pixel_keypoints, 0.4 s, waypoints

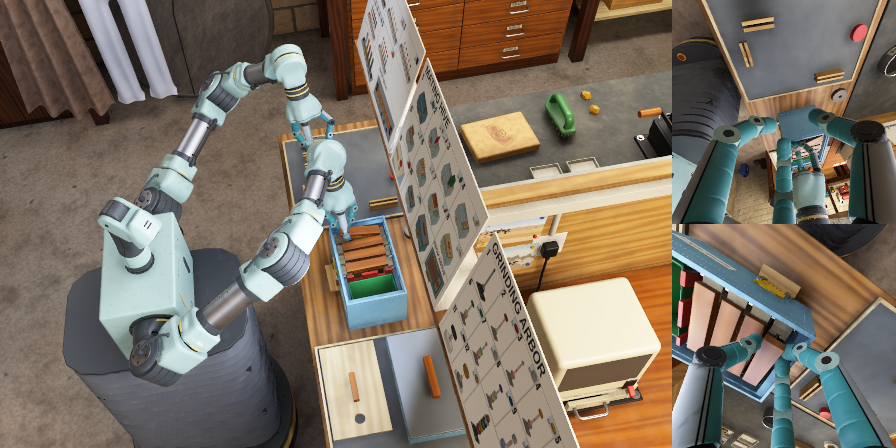R 20 5 1729, 18 68 71, -17 -69 70, 16, tips 0 -35 149, 7 1 145, -6 1 146. L -55 -204 1780, 26 80 55, 85 -46 26, 34, tips 0 40 146, 15 -9 146, -15 -9 147. Base. Camera 1527, -7 -60 -80

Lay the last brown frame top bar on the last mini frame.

R499451501508505504507496498t500511498i494492495m506492495 L466323500486378500471389501t500501500i500500500m500500500 B500500500
